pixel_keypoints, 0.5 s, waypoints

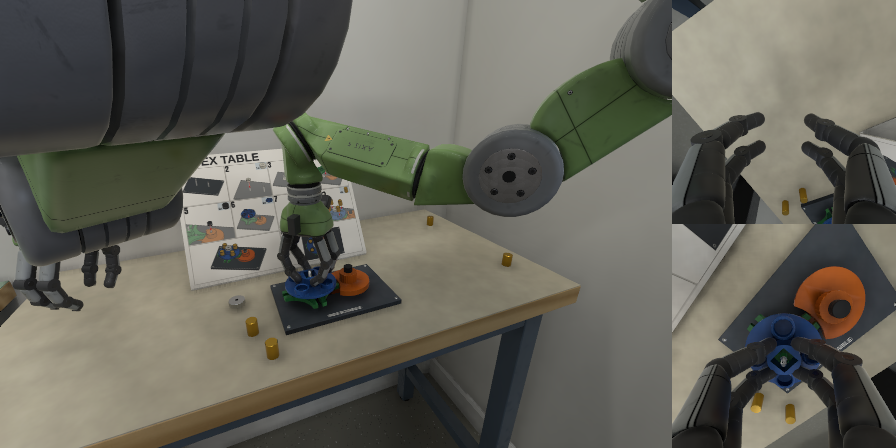R -50 96 601, 3 93 38, 92 13 -38, 15, tips 19 -15 146, 18 16 146, -18 17 146, -18 -17 146. L -395 103 482, 3 93 37, 14 -37 92, 43, tips 18 30 146, 18 -30 146, -18 -30 146, -18 30 146. Base. Camera 1183, -3 -93 -37

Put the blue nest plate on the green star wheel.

R470488504465572504482578500t500497500i500503501m500502501r500498501 L219490501265580504226616495t500501500i500500501m500500501r500500501 B499500500
